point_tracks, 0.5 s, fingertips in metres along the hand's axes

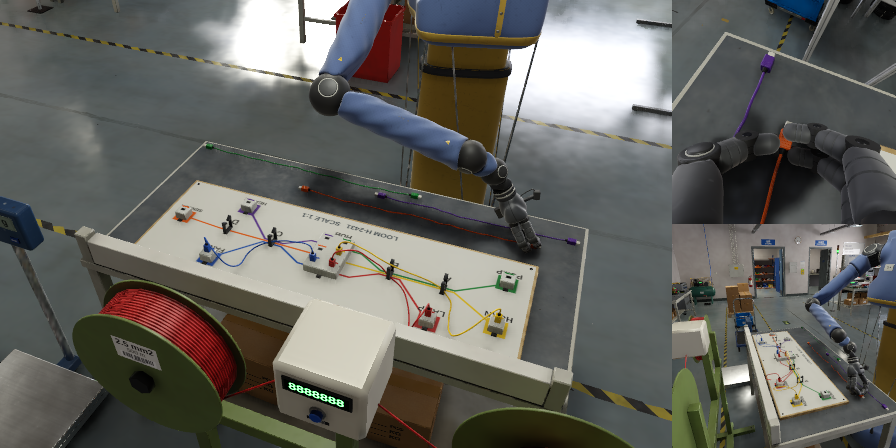R 577 57 1748, 53 77 36, -17 51 -85, 6, tips 0 -16 158, 15 8 158, -15 15 160. Base. Camera 1184, 0 -76 -64
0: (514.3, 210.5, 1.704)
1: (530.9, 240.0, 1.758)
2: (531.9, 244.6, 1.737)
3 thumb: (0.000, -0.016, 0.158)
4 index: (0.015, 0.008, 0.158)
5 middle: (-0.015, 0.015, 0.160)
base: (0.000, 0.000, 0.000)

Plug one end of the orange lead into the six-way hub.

0: (514.5, 209.0, 1.701)
1: (531.3, 239.0, 1.752)
2: (532.1, 242.7, 1.735)
3 thumb: (0.000, -0.010, 0.155)
4 index: (0.015, 0.006, 0.158)
5 middle: (-0.015, 0.008, 0.157)
